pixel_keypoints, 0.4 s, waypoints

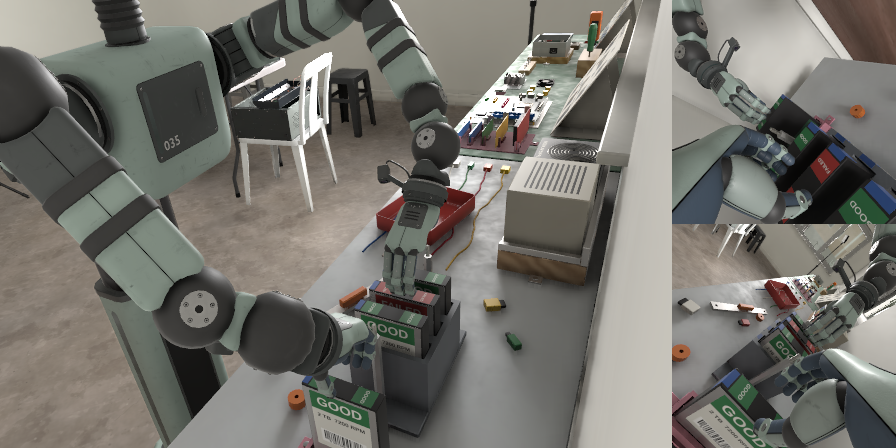R 5 181 620, 13 81 57, 47 -56 68, 37, tips 12 14 104, 18 64 105, 3 64 105, -10 65 102. L 98 82 755, 6 89 45, 48 -42 77, 29, tips 12 -19 104, 18 -60 105, 3 -60 105, -11 -61 102. Base. Camera 650, -11 -86 -51

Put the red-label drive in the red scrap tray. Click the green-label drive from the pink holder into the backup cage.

R491645519493776515514718519t500500500i500500500m500500500r500499500 L567498523573592521560617522t500500500i500501500r500500500 B500500500
